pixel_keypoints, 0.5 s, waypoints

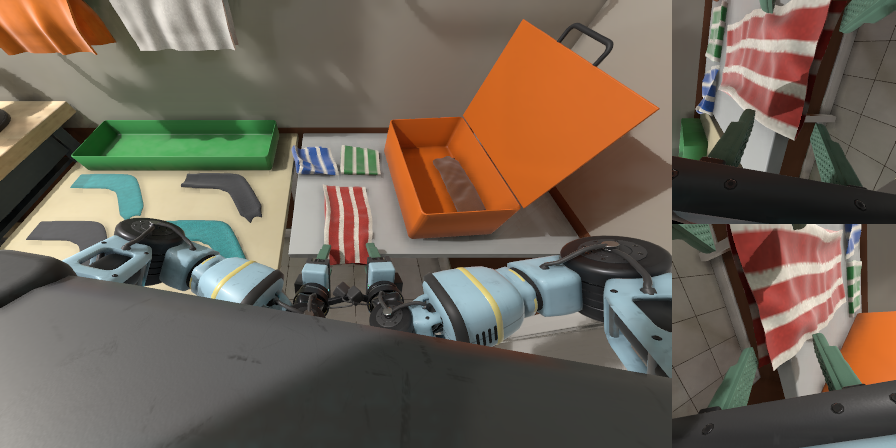R 85 87 557, -6 -42 91, -2 -91 -42, 58. L -23 91 554, 16 -42 90, 1 91 42, 59. Base. Head 9 57. Camera 1300, 0 -54 -84

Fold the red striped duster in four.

R544601500 L482603502493572502492532502 B500500500 E500500
